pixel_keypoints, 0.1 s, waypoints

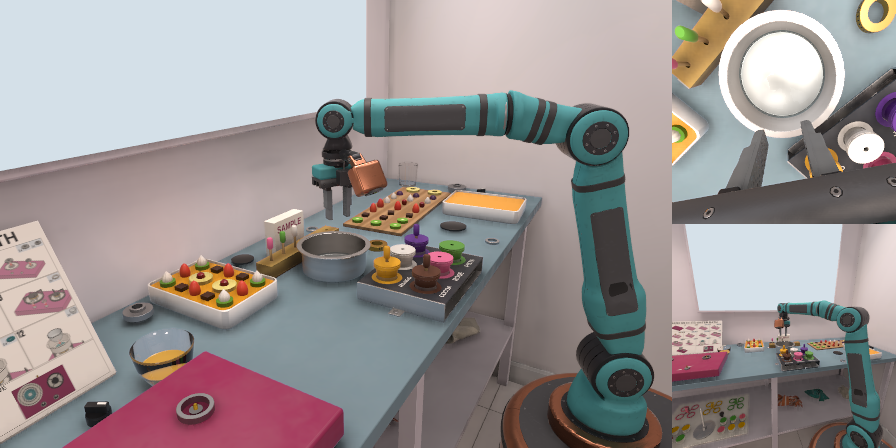R 5 -27 1141, 2 94 33, 88 -17 44, 37. Base. Camera 524, -2 -94 -33

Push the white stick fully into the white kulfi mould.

R465401568457473567477467565 B500500500
